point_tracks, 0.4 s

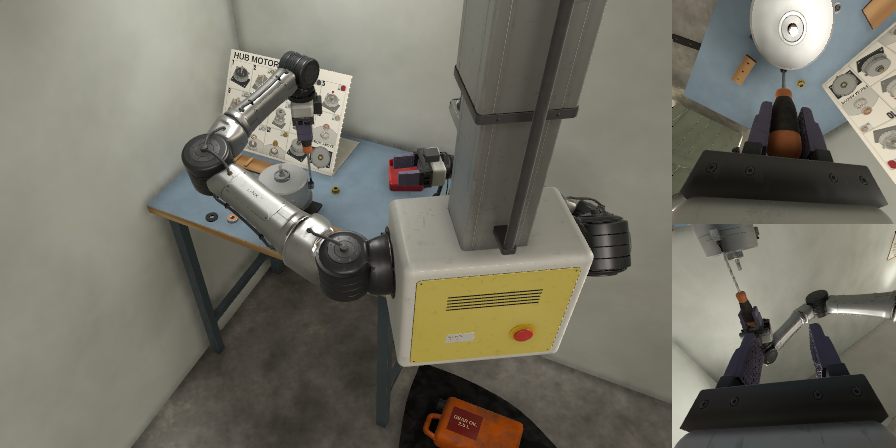R 160 -134 1445, -99 10 -4, 10 69 -72, 56. L -79 -235 1477, 4 72 69, -5 -69 72, 29. Base. Camera 1922, -4 -72 -69
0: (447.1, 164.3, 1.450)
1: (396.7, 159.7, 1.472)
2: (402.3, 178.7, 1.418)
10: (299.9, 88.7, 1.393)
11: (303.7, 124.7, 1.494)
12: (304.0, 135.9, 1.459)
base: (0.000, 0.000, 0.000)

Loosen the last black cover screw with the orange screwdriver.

0: (447.2, 164.3, 1.450)
1: (396.9, 159.6, 1.472)
2: (402.4, 178.6, 1.418)
10: (300.5, 90.0, 1.393)
11: (297.6, 129.2, 1.485)
12: (311.5, 133.9, 1.467)
